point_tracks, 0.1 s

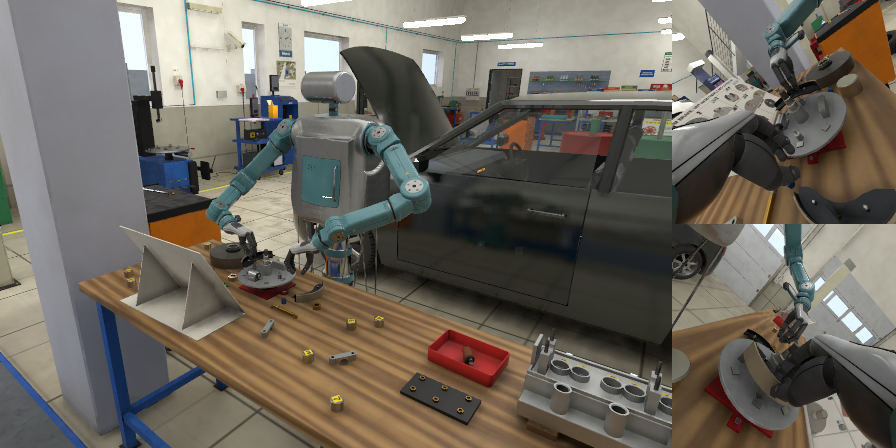R -322 115 1595, 28 96 7, 73 -16 -67, 1, tips 15 39 125, 24 55 126, 7 55 125. L -131 162 1474, -18 89 41, 97 23 -8, 18, tips 15 -31 124, 24 -63 126, 6 -63 126. Base. Camera 715, 1 -95 -31
0: (240.1, 223.0, 1.586)
1: (247.8, 253.9, 1.602)
2: (251.1, 253.3, 1.587)
3: (0.015, 0.039, 0.125)
4: (0.024, 0.055, 0.126)
5: (0.007, 0.055, 0.125)
10: (302.2, 239.3, 1.424)
11: (302.5, 270.8, 1.473)
12: (292.1, 268.3, 1.476)
13: (0.015, -0.031, 0.124)
14: (0.024, -0.063, 0.126)
15: (0.006, -0.063, 0.126)
base: (0.000, 0.000, 0.000)

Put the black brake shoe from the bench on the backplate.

0: (240.1, 222.8, 1.586)
1: (247.8, 253.7, 1.601)
2: (250.9, 253.1, 1.588)
3: (0.017, 0.057, 0.118)
4: (0.022, 0.046, 0.122)
5: (0.006, 0.046, 0.120)
10: (310.2, 242.6, 1.421)
11: (308.6, 273.9, 1.469)
12: (298.9, 270.1, 1.477)
13: (0.015, -0.030, 0.125)
